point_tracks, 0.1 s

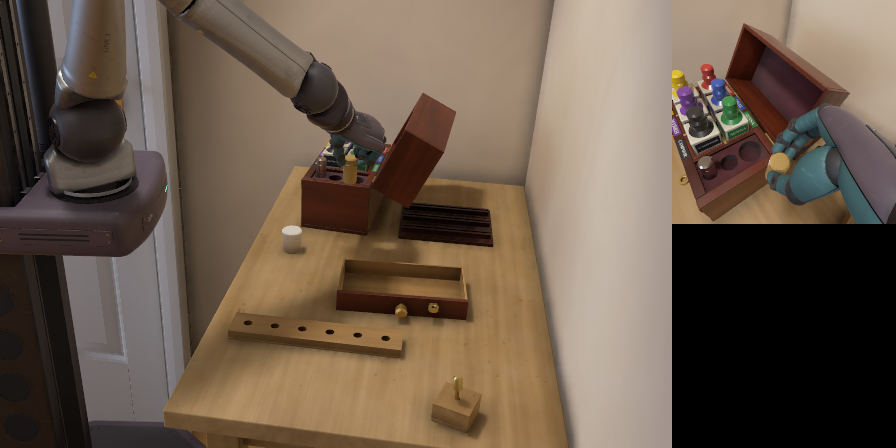R 29 -117 1339, -18 59 79, 93 -18 34, 17, tips 16 29 124, 24 61 125, 6 61 126, -10 42 56, -22 41 51. Base. Camera 667, 3 -89 -45
0: (364.7, 110.7, 1.244)
1: (341.3, 159.2, 1.333)
2: (360.4, 156.2, 1.346)
3: (0.016, 0.029, 0.124)
4: (0.024, 0.061, 0.125)
5: (0.006, 0.061, 0.126)
6: (-0.010, 0.042, 0.056)
7: (-0.022, 0.041, 0.051)
base: (0.000, 0.000, 0.000)

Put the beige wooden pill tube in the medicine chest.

0: (354.5, 98.7, 1.289)
1: (334.1, 145.9, 1.378)
2: (344.6, 143.6, 1.387)
3: (0.017, 0.049, 0.118)
4: (0.022, 0.052, 0.122)
5: (0.006, 0.049, 0.121)
6: (-0.011, 0.042, 0.057)
7: (-0.021, 0.042, 0.052)
